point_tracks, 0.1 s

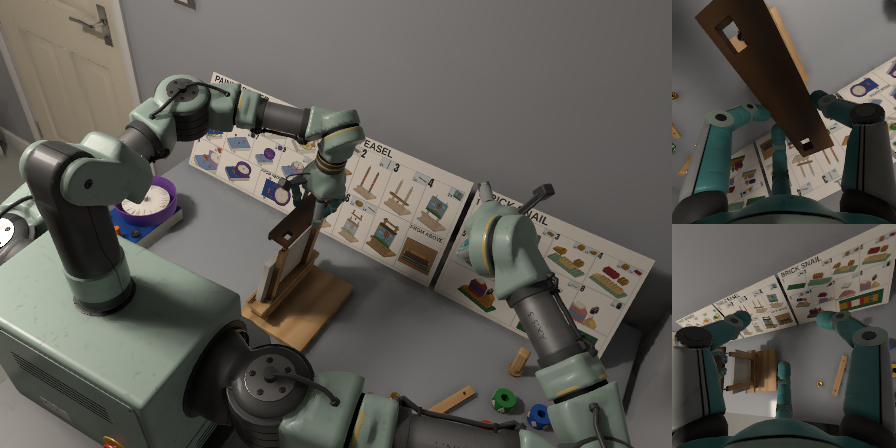R 262 0 928, 21 -12 97, 24 97 7, 83, tips 0 -50 147, 42 25 147, -42 25 146. L -48 -24 1184, -24 61 76, -80 -56 20, 41, tips 0 41 147, 14 -17 143, -15 -17 142. Camera 1129, 7 -71 -70
0: (496.1, 233.1, 0.812)
1: (483.8, 193.6, 0.925)
2: (497.5, 252.6, 0.932)
3: (0.000, -0.050, 0.147)
4: (0.042, 0.025, 0.147)
5: (-0.042, 0.025, 0.146)
10: (325.2, 173.9, 1.093)
11: (301.4, 203.8, 1.190)
12: (324.0, 219.6, 1.178)
13: (0.000, 0.041, 0.147)
14: (0.014, -0.017, 0.143)
15: (-0.015, -0.017, 0.142)

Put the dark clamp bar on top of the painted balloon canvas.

0: (495.8, 232.9, 0.812)
1: (483.6, 193.5, 0.925)
2: (497.2, 252.3, 0.932)
5: (-0.042, 0.025, 0.147)
10: (327.1, 176.0, 1.096)
11: (304.0, 206.9, 1.191)
12: (321.0, 219.3, 1.183)
13: (0.000, 0.019, 0.141)
14: (0.010, -0.004, 0.139)
15: (-0.012, -0.004, 0.139)
